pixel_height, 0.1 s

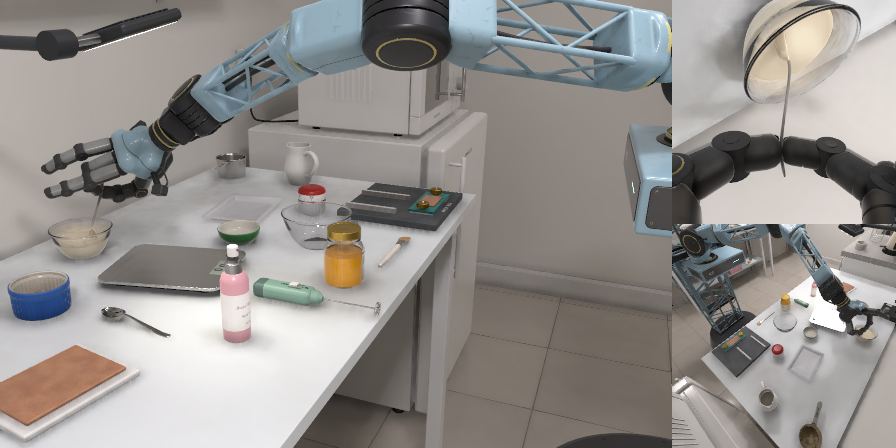R -455 384 1230, -77 63 13, -52 -50 -69, 0, tips 0 -13 157, 30 103 173, 0 7 159, -30 94 176. Camera 492, 0 34 94, 100 0 0

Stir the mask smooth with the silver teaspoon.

R095189108500500500501t500507496i500504497m500487493r500500500
